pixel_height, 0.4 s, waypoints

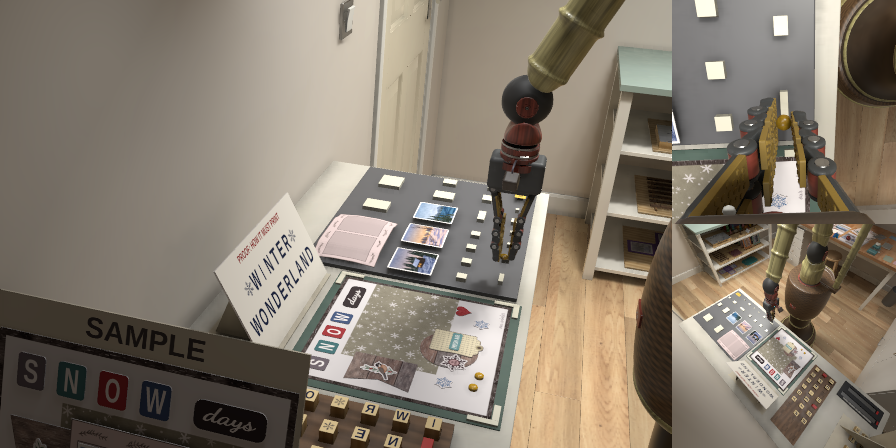R 330 648 1201, 1 100 1, 95 -1 -30, 12. Base. Camera 729, 2 45 89, 100 -4 0

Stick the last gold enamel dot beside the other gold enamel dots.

R494289077498500501496 B500500500
